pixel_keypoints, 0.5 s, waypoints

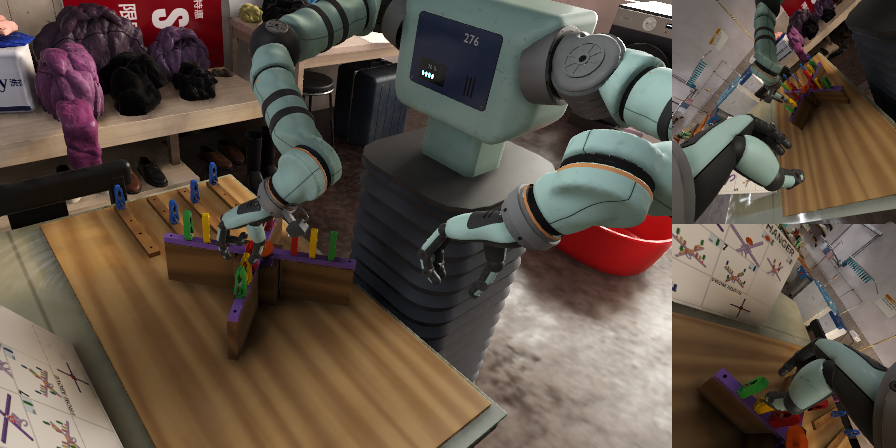R -156 52 816, -12 80 59, -99 -17 2, 15, tips 12 20 104, 13 59 105, 5 37 62. L 140 65 580, -10 82 56, 85 37 -39, 31, tips 12 -18 104, 18 -61 105, 4 -62 105. Base. Camera 703, 9 -83 -55

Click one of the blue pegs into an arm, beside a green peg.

R381373637391461628372461620t500500500i500500500m500500501 L645449501639595501598569501t500500500i500501500m500500500 B500500500
